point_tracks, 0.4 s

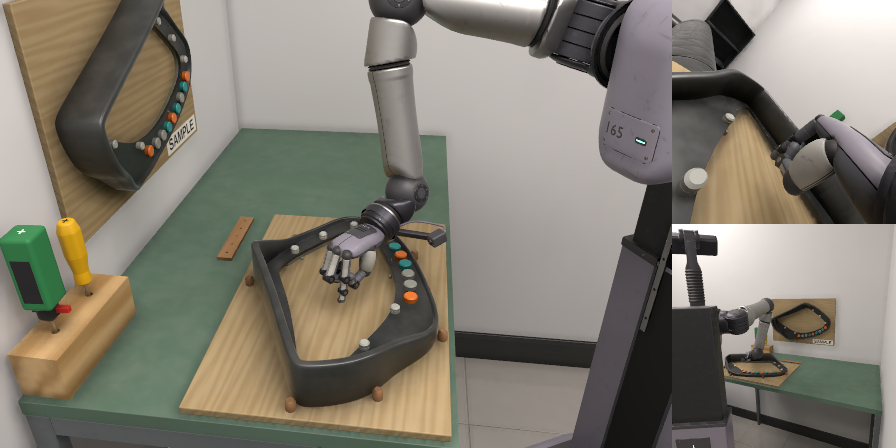R 8 107 880, -28 95 10, -67 -12 -73, 0, tips 18 37 68, 15 38 104, 5 37 62, -8 34 56. Base. Camera 583, -1 -87 -49
0: (363.1, 218.2, 0.868)
1: (344.5, 295.1, 0.887)
2: (335.6, 294.6, 0.873)
3: (0.018, 0.037, 0.068)
4: (0.015, 0.038, 0.104)
5: (0.005, 0.037, 0.062)
6: (-0.008, 0.034, 0.056)
base: (0.000, 0.000, 0.000)

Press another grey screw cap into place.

0: (331.4, 186.1, 0.962)
1: (315.3, 256.2, 0.982)
2: (306.8, 255.3, 0.967)
3: (0.017, 0.037, 0.067)
4: (0.015, 0.039, 0.104)
5: (0.005, 0.036, 0.062)
6: (-0.008, 0.033, 0.056)
